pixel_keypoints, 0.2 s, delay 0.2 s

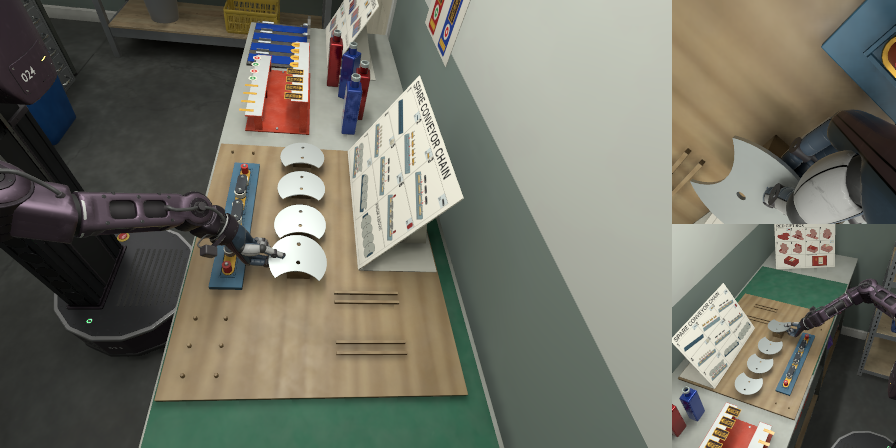R -118 67 729, 97 12 21, -24 60 76, 0, tips 14 37 103, 19 46 105, 5 45 104, -8 34 52, -18 33 47. Base. Camera 1527, 11 -61 -78

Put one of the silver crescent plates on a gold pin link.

R369526472429526458429537466t506538469i496477487m498480487r500500498l500501497 B500500500
